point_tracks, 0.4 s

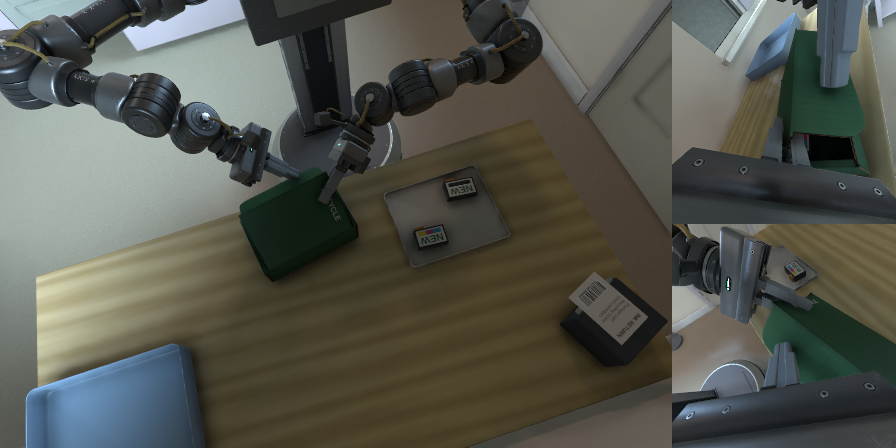R -92 -104 841, 77 32 55, -13 92 -36, 0. L -24 -57 833, -49 86 14, -18 -25 95, 7. Base. Camera 872, -9 -37 -92
0: (238.7, 148.5, 0.775)
1: (291.6, 168.7, 0.845)
2: (290.0, 177.2, 0.838)
10: (352.0, 143.5, 0.816)
11: (322.3, 194.3, 0.845)
12: (324.2, 196.7, 0.820)
base: (0.000, 0.000, 0.000)

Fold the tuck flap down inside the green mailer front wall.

0: (245.9, 161.8, 0.800)
1: (296.4, 180.4, 0.871)
2: (294.9, 188.8, 0.864)
10: (350.6, 144.4, 0.834)
11: (322.3, 195.3, 0.852)
12: (323.2, 196.1, 0.832)
